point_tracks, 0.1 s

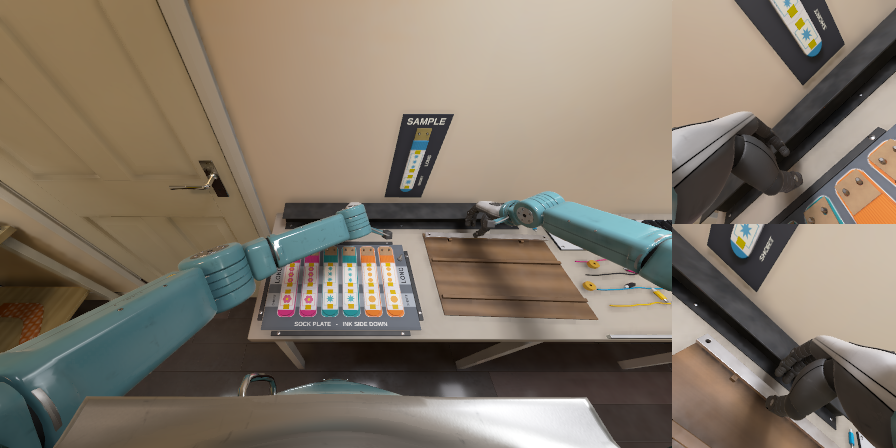R 442 14 718, 0 65 76, 3 -76 65, 29, tips 15 25 124, 24 69 125, 6 69 125. L 60 12 719, 1 53 85, -4 85 -53, 17, tips 15 -24 125, 15 -69 126, 6 -43 74. Base. Head 0 50. Camera 629, 0 -64 -77
0: (493.0, 200.3, 0.627)
1: (475.8, 233.5, 0.702)
2: (470.1, 221.5, 0.734)
3: (0.015, 0.025, 0.124)
4: (0.024, 0.069, 0.125)
5: (0.006, 0.069, 0.125)
10: (356.3, 204.1, 0.618)
11: (353.6, 231.5, 0.710)
12: (353.5, 221.8, 0.729)
13: (0.015, -0.024, 0.125)
14: (0.015, -0.069, 0.126)
15: (0.006, -0.043, 0.074)
base: (0.000, 0.000, 0.000)
head: (0.002, 0.872)

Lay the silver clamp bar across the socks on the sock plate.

0: (493.2, 200.4, 0.627)
1: (475.9, 233.5, 0.703)
2: (470.2, 221.6, 0.735)
3: (0.015, 0.024, 0.125)
10: (356.6, 204.0, 0.618)
11: (353.8, 231.5, 0.710)
12: (353.7, 221.8, 0.729)
13: (0.015, -0.025, 0.124)
15: (0.006, -0.044, 0.074)
base: (0.000, -0.057, 0.000)
head: (0.000, 0.871)
